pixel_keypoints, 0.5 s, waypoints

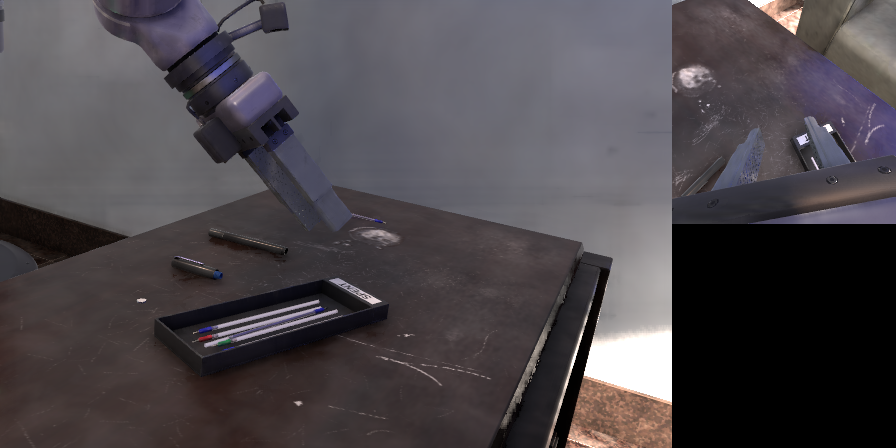R -14 -9 643, 59 75 30, 44 1 -90, 50. Camera 259, 11 -95 -30

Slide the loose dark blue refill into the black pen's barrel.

R455301759502429719498442733
